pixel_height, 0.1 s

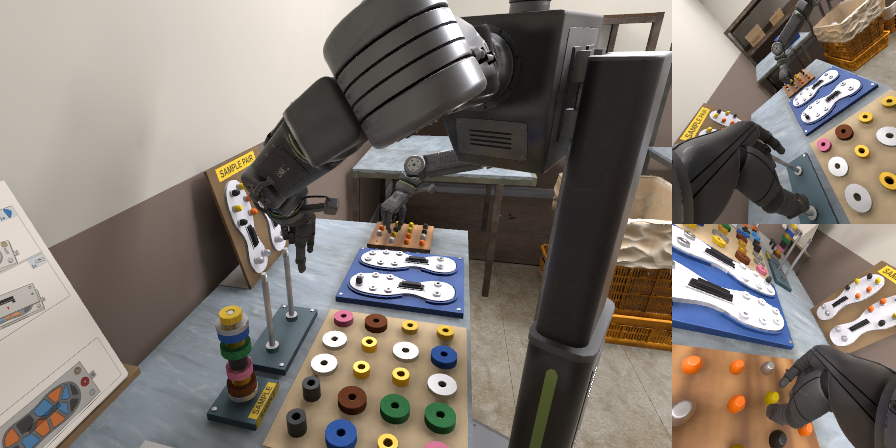R 166 530 1166, 0 100 0, -83 0 -55, 14, tips 12 20 105, 13 57 105, 6 36 62, -8 34 55, -18 33 50. L -63 334 631, 0 100 0, -14 0 -99, 38, tips 13 -5 104, 12 -73 105, 5 -36 63, -9 -33 55, -18 -33 50. Base. Camera 572, -1 40 92, 100 3 0

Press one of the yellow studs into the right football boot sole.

R392230032500499500497t500503499i500498500m500500500r500500499l499500500 L305255238500500500499t500501500i500499500m500500500r500500500l500500500 B500500500
